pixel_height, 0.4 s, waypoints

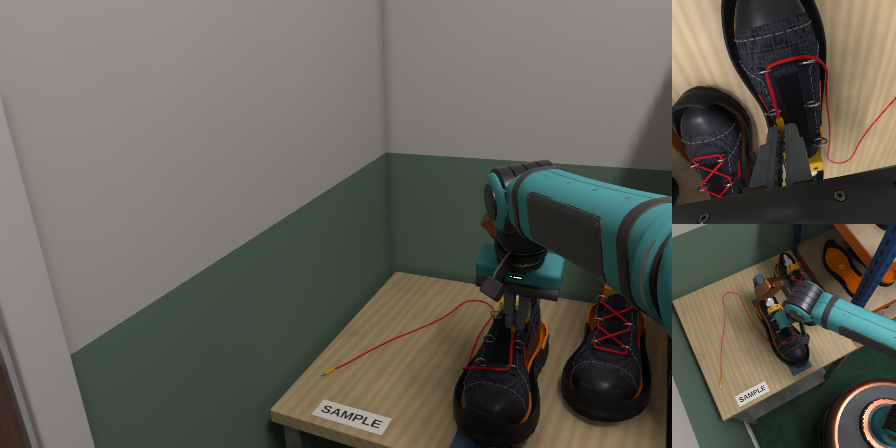R 238 469 770, 7 96 27, -90 -5 43, 5. Camera 615, -2 36 93, 100 7 0

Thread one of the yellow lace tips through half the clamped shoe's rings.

R521288158484497501495
